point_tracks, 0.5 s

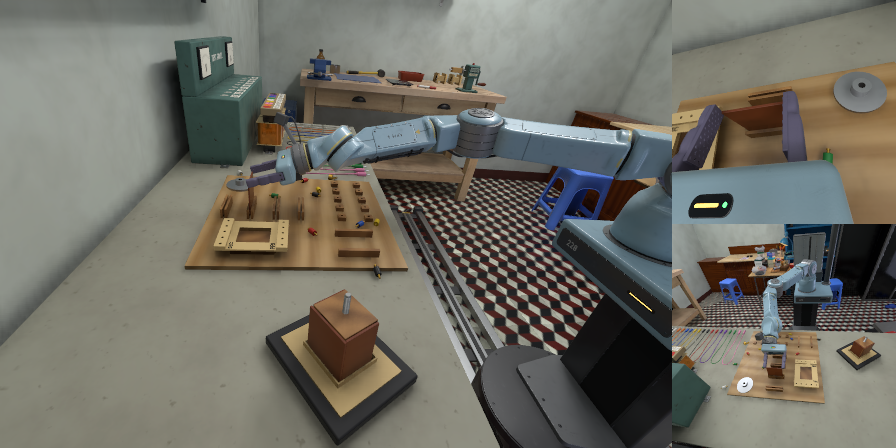R -178 -121 724, -97 23 2, -11 -51 85, 65. Base. Camera 377, 9 -86 -51
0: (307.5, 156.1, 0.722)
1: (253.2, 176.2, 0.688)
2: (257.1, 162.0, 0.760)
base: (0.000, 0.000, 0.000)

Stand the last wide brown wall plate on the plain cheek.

0: (311.4, 139.7, 0.699)
1: (257.6, 161.9, 0.661)
2: (257.5, 150.1, 0.724)
